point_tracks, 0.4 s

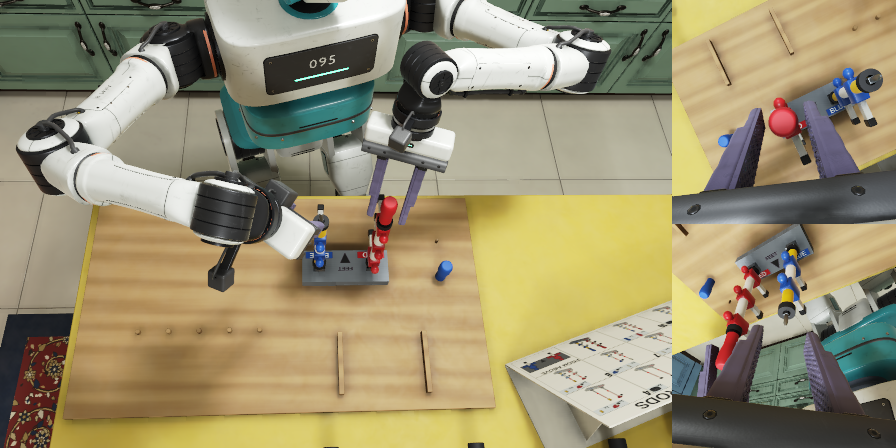R -52 -7 828, 26 2 97, -80 -55 23, 44. L 87 -21 911, -15 72 68, -96 -27 8, 43. Base. Camera 1103, 5 -43 -90
0: (271.3, 215.7, 0.712)
1: (317.3, 230.3, 0.821)
2: (284.1, 207.0, 0.835)
10: (403.8, 152.1, 0.830)
11: (368.8, 205.2, 0.914)
12: (405.1, 215.3, 0.909)
base: (0.000, 0.000, 0.000)

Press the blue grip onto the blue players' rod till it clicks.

0: (271.2, 215.9, 0.712)
1: (317.2, 230.4, 0.821)
2: (284.1, 207.1, 0.835)
10: (410.6, 128.6, 0.801)
11: (370.9, 184.8, 0.885)
12: (414.4, 196.8, 0.880)
